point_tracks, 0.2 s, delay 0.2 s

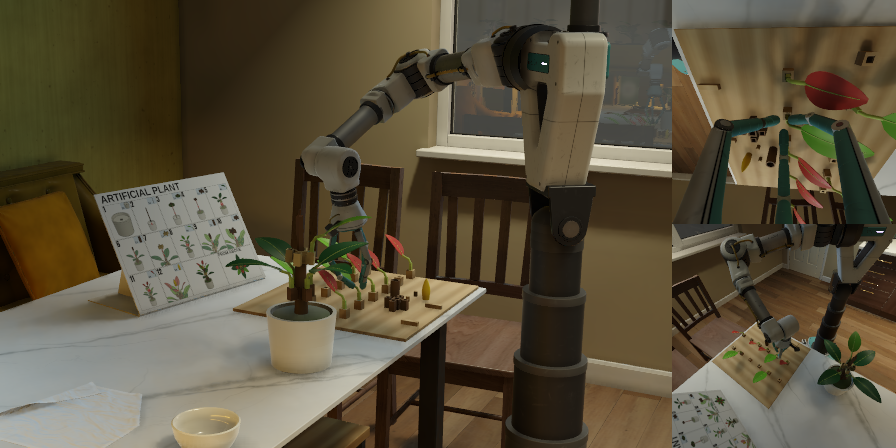R 52 135 2240, 16 91 38, -54 -24 81, 15, tips 0 -14 200, 12 7 199, -12 7 199. Base. Camera 698, 1 -98 -22
0: (349.7, 234.4, 2.194)
1: (361.9, 283.8, 2.225)
2: (353.4, 279.4, 2.254)
3: (0.000, -0.014, 0.200)
4: (0.012, 0.007, 0.199)
5: (-0.012, 0.007, 0.199)
base: (0.000, 0.000, 0.000)

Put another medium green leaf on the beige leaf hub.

0: (349.8, 244.7, 2.210)
1: (361.8, 293.7, 2.241)
2: (353.3, 289.2, 2.270)
3: (0.000, -0.013, 0.200)
5: (-0.012, 0.006, 0.199)
